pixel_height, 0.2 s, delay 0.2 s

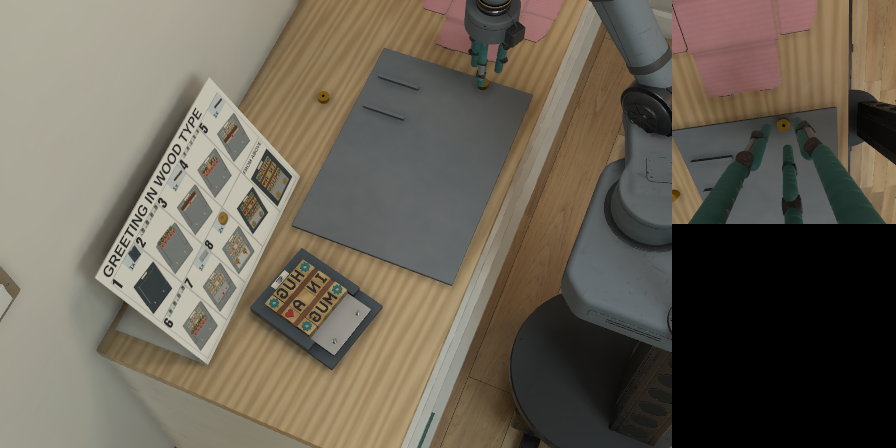R 200 1581 1177, -1 100 0, 99 1 17, 40. Base. Camera 1644, -6 88 47, 100 6 0

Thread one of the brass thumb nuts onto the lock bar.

R482074044500503500500
